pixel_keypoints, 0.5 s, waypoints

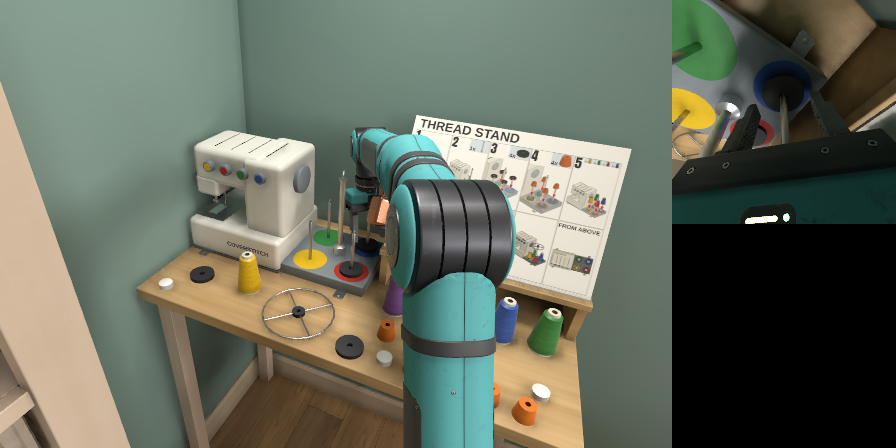R 81 26 1054, 1 92 40, 93 -16 33, 64. Base. Camera 632, 4 -86 -51

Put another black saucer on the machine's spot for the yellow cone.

R533434490518507491546500489 B500500500
